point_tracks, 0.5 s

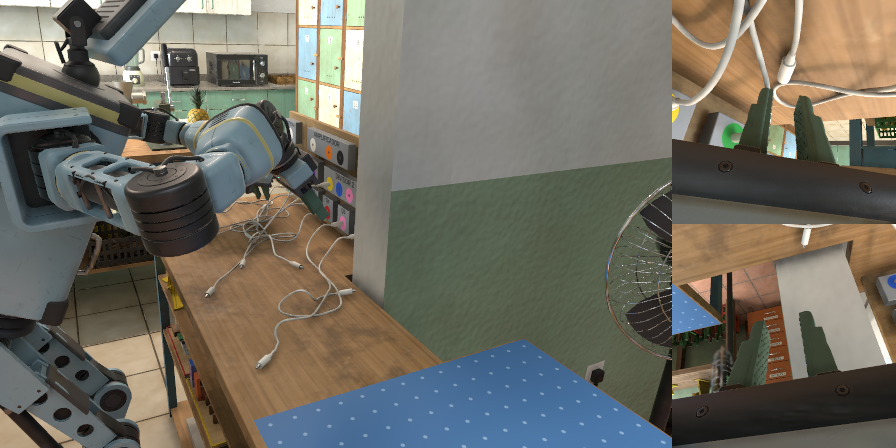R -36 -27 1035, 48 69 53, -44 -33 83, 28. L -238 -94 1730, 14 58 80, -96 -12 25, 21. Base. Camera 568, 3 -94 -35
0: (283.7, 162.4, 0.971)
1: (321.9, 212.8, 1.014)
2: (311.7, 205.3, 1.055)
10: (252.2, 169.9, 1.633)
11: (256.0, 193.6, 1.735)
12: (267.7, 194.9, 1.725)
base: (0.000, 0.000, 0.000)

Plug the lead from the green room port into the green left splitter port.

0: (283.5, 162.3, 0.971)
1: (321.8, 212.7, 1.014)
2: (311.6, 205.1, 1.055)
10: (251.1, 175.9, 1.641)
11: (255.3, 199.1, 1.742)
12: (266.6, 200.5, 1.732)
